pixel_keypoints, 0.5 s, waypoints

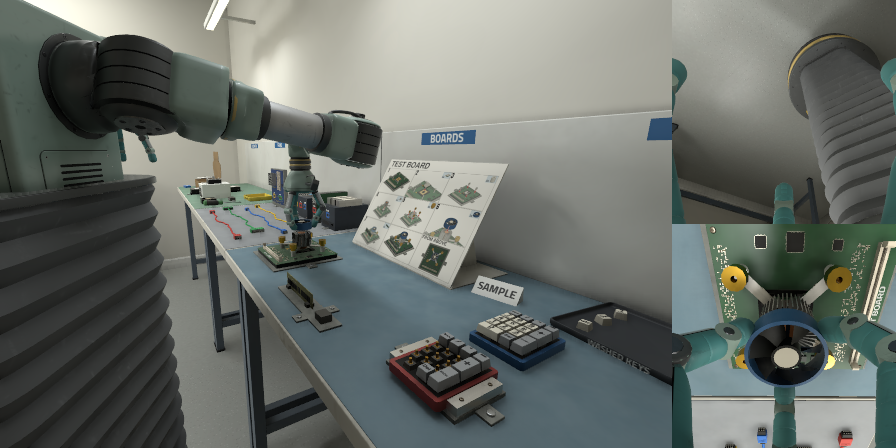R -96 -3 935, 1 98 21, -100 1 1, 53, tips 0 -32 146, 30 19 146, -30 18 146. L -554 -171 844, 1 98 22, 100 0 -1, 142, tips 0 82 147, 71 -41 147, -71 -41 147. Base. Camera 300, -1 -97 -22

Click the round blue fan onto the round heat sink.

R464442503475505503456505503t500530486i462478478m538477477 L278326500 B500500500
